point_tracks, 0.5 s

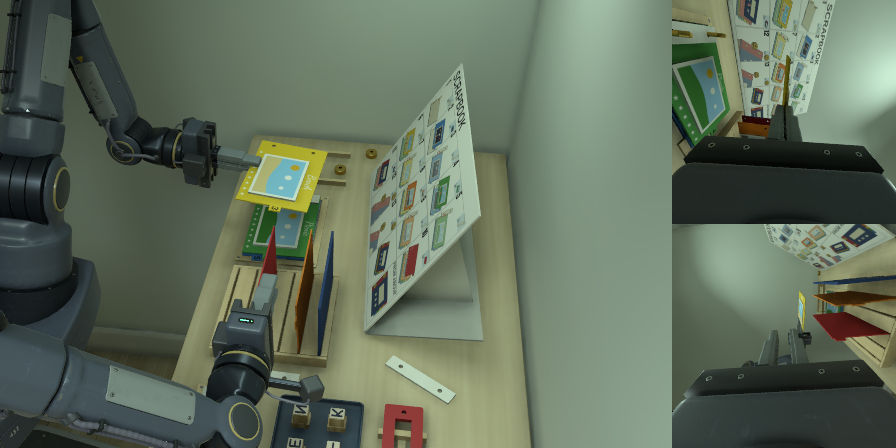R -90 87 1034, 16 -65 74, -2 75 66, 15. L -142 -104 1347, 98 19 -10, 8 -75 -66, 1. Base. Camera 966, 2 -75 -66
0: (245.1, 358.9, 0.945)
1: (267.1, 279.2, 1.023)
2: (268.1, 297.7, 1.046)
10: (186.2, 150.3, 1.358)
11: (252.7, 157.9, 1.340)
12: (252.6, 167.7, 1.354)
base: (0.000, 0.000, 0.000)

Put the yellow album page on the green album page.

0: (245.3, 358.8, 0.946)
1: (267.2, 279.1, 1.023)
2: (268.2, 297.5, 1.046)
10: (187.6, 185.1, 1.427)
11: (252.3, 189.9, 1.417)
12: (252.2, 198.3, 1.430)
